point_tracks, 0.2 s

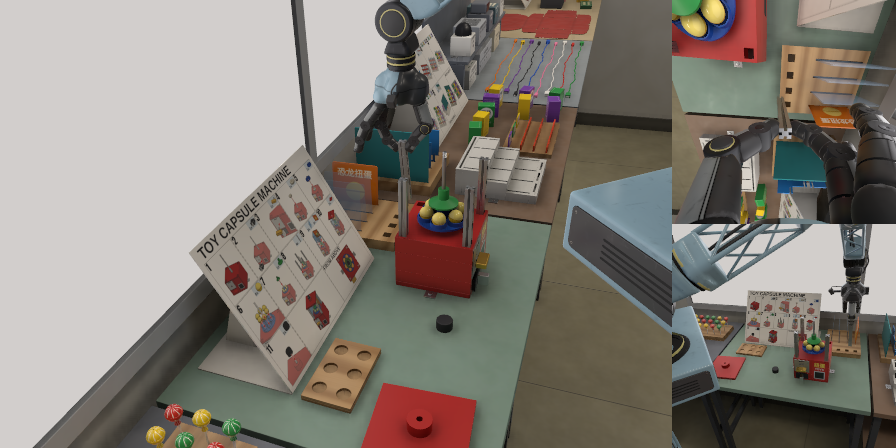R 150 -182 1368, 8 83 56, -93 -14 34, 9, tips 0 -16 175, 30 95 177, 0 16 178, -30 94 176. Camera 785, -7 -85 -52
0: (400.7, 91.0, 1.301)
1: (408.0, 142.3, 1.363)
2: (395.6, 141.1, 1.373)
3: (0.000, -0.016, 0.175)
4: (0.030, 0.095, 0.177)
5: (0.000, 0.016, 0.178)
6: (-0.030, 0.094, 0.176)

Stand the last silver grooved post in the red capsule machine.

0: (399.0, 85.3, 1.248)
1: (407.8, 137.7, 1.313)
2: (398.8, 137.2, 1.320)
3: (0.000, 0.007, 0.163)
4: (0.030, 0.095, 0.176)
5: (0.000, -0.022, 0.156)
